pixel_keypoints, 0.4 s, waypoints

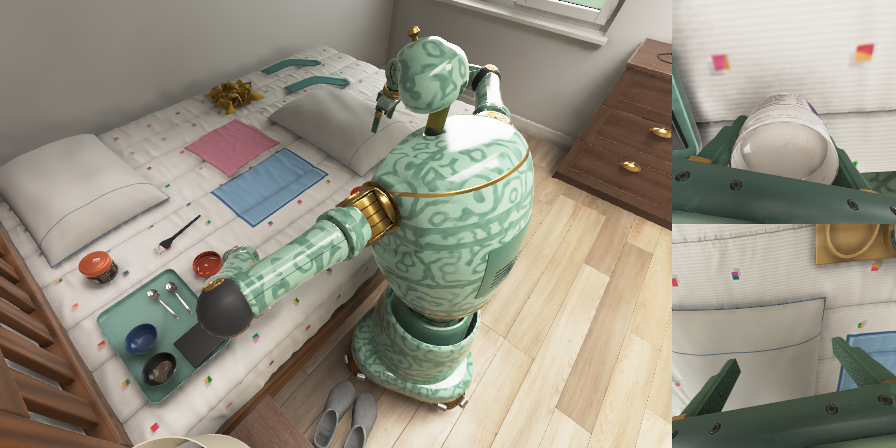R 178 -391 1266, -16 56 81, -56 62 -54, 110. L -238 230 973, -2 65 76, 86 -38 34, 83. Base. Camera 923, 2 -65 -76

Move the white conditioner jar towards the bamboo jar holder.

R554306500 L415563495434587493409607499 B500500500
